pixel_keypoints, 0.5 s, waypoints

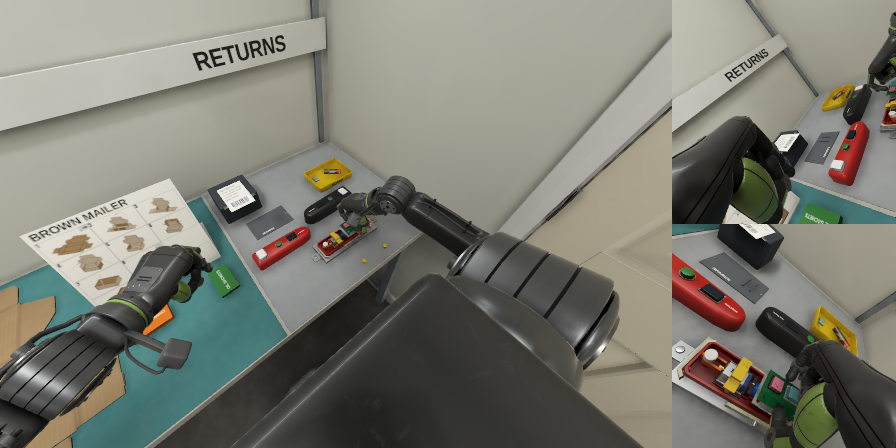R 45 5 698, -2 63 78, -63 -61 47, 22, tips 17 21 107, 17 71 108, 7 45 62, -10 42 56, -22 42 51. L -252 88 457, 6 17 98, -8 98 -16, 0, tips 21 -44 80, 17 -47 124, 6 -44 74, -10 -40 66, -22 -38 60. Base. Head -39 52. Camera 593, 0 -62 -78

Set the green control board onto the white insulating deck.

R517460509517507513511499503t500508497i501492497m500499501r500499501l500500500 L320568499t500500500i500499500m500500500r500500500l500499501 B500500500
